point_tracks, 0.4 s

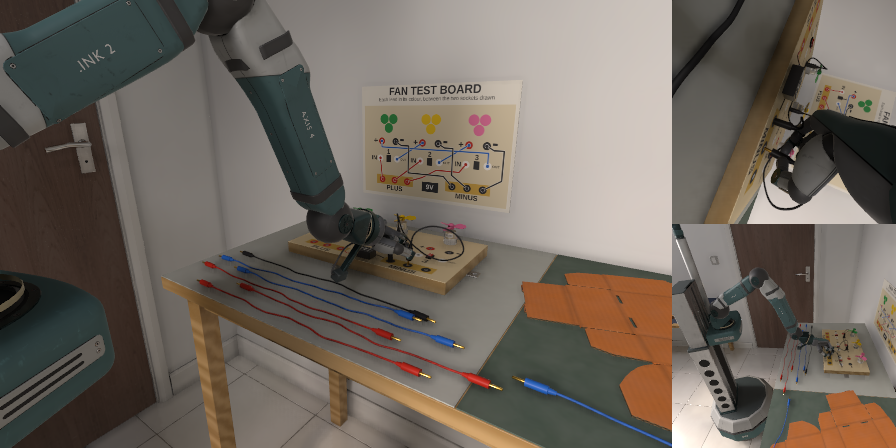R 156 57 818, 88 42 21, -8 -32 95, 0, tips 17 37 106, 18 56 108, 7 45 62. Base. Camera 364, -3 -95 -31
0: (360.9, 226.5, 0.792)
1: (414.2, 253.5, 0.808)
2: (411.6, 249.7, 0.827)
3: (0.017, 0.037, 0.106)
4: (0.018, 0.056, 0.108)
5: (0.007, 0.045, 0.062)
base: (0.000, 0.000, 0.000)

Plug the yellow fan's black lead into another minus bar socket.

0: (360.2, 226.9, 0.794)
1: (412.0, 256.6, 0.810)
2: (409.6, 252.7, 0.829)
3: (0.020, 0.050, 0.099)
4: (0.022, 0.043, 0.100)
